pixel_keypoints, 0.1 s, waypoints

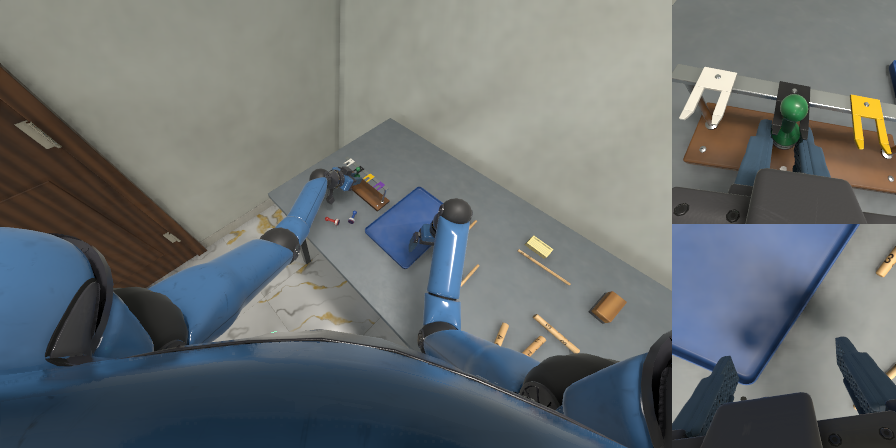R 310 86 797, 0 52 86, 99 12 -7, 94. L 83 -190 969, 61 -17 77, 67 64 -39, 24. Camera 1576, 0 -52 -86

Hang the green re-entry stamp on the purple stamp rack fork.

R602510500 L501431495522433498516427493
